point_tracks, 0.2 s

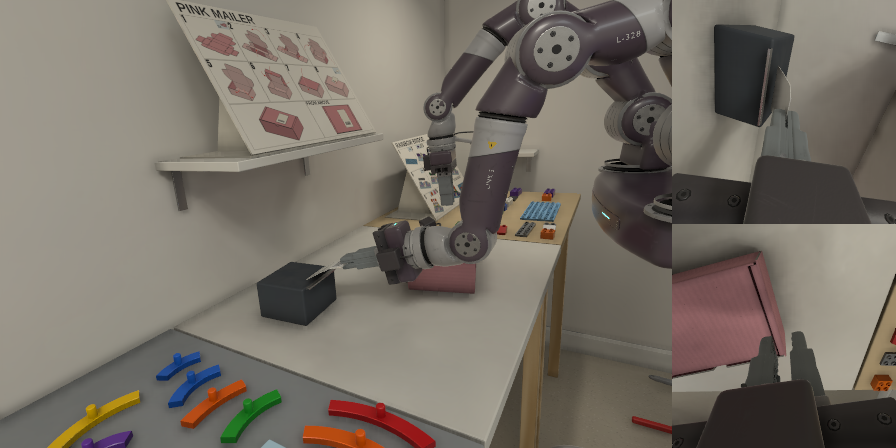R 277 -62 1012, 16 96 24, 37 -28 88, 16. L 26 67 745, -82 20 53, -31 -94 -13, 0. Base. Camera 1181, -8 -96 -27
0: (441.6, 150.0, 0.983)
1: (445.5, 199.9, 0.996)
2: (447.4, 196.6, 1.028)
10: (409.6, 249.0, 0.681)
11: (347.4, 254.5, 0.743)
12: (350.8, 264.8, 0.746)
base: (0.000, 0.000, 0.000)

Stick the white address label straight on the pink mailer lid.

0: (441.3, 150.1, 0.984)
1: (445.2, 200.1, 0.996)
2: (447.1, 196.8, 1.028)
10: (418.2, 242.5, 0.670)
11: (354.4, 248.6, 0.732)
12: (357.8, 258.9, 0.735)
